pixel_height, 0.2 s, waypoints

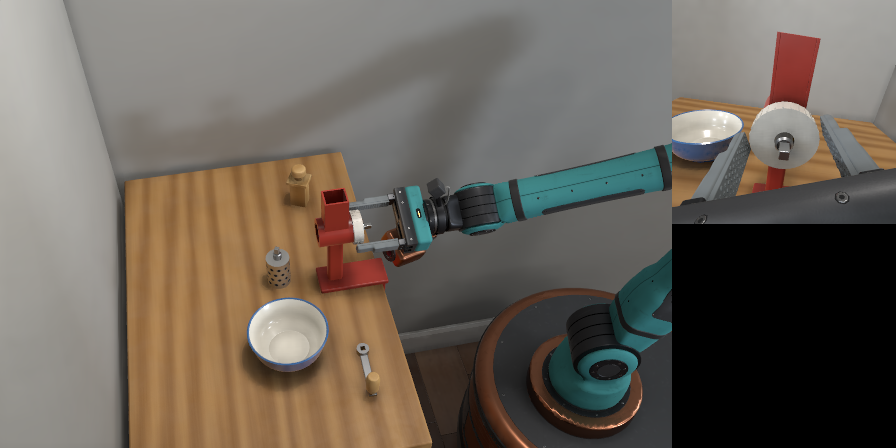R 43 983 908, -98 0 -20, -19 -37 91, 69. Base. Camera 1122, 0 73 68, 100 0 0

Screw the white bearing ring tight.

R358226139471500494484
